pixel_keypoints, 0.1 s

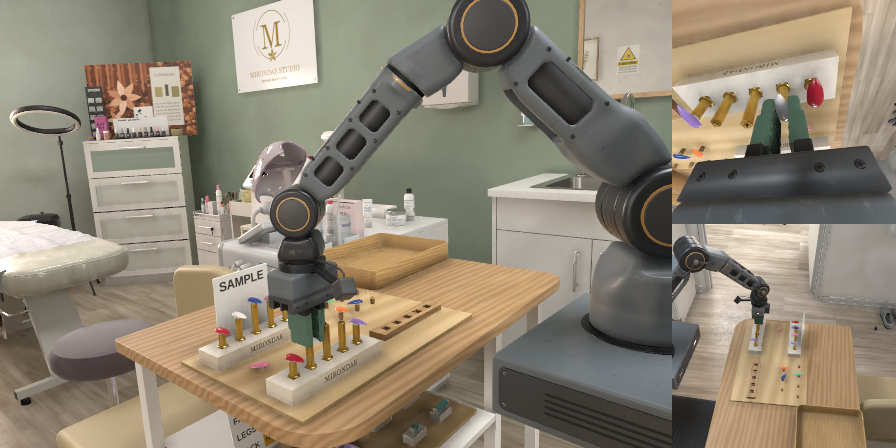R -43 164 767, 6 98 19, -67 18 -72, 12. Base. Camera 391, -5 -98 -19

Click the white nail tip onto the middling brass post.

R466559503476671497467677509 B500500500
